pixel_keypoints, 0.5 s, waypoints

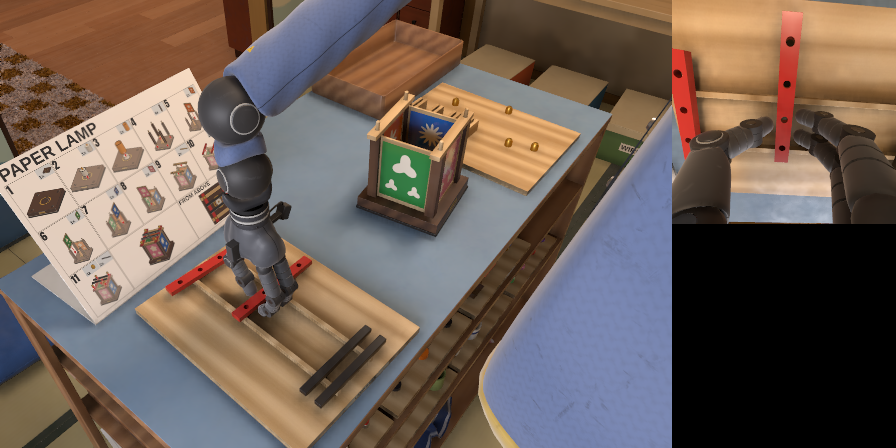R -132 122 987, -1 74 67, 76 44 -48, 27, tips 0 -26 176, 15 24 178, -15 24 178. Base. Camera 797, 0 -74 -68

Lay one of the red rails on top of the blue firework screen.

R418529500417594498431612502t500504500i500496500m500496500 B500500500
